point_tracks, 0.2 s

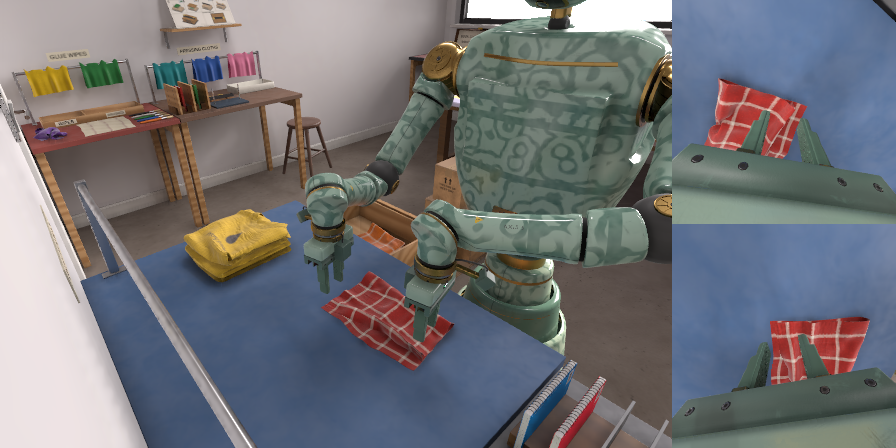R -9 125 876, 4 86 51, 59 -43 68, 39. L 165 190 742, -1 88 47, -59 38 -72, 38. Base. Camera 1376, -4 -87 -50
0: (327.8, 233.8, 0.815)
1: (322.5, 287.6, 0.856)
2: (338.6, 273.4, 0.896)
10: (432.3, 272.5, 0.685)
11: (417.2, 334.8, 0.721)
12: (430.7, 317.1, 0.763)
base: (0.000, 0.000, 0.000)

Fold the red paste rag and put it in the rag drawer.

0: (327.6, 232.9, 0.808)
1: (323.9, 287.8, 0.846)
2: (336.9, 272.3, 0.891)
10: (435.9, 265.8, 0.694)
11: (422.1, 329.1, 0.726)
12: (430.8, 310.8, 0.772)
